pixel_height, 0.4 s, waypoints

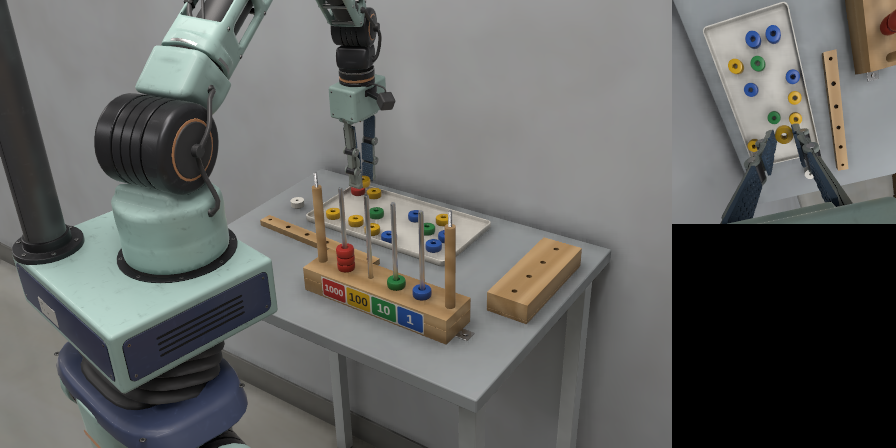R 3 678 1407, 0 100 1, -62 0 -78, 29. Base. Camera 781, -3 49 87, 100 7 0

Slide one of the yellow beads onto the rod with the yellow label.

R361158187499500501493 B500500500
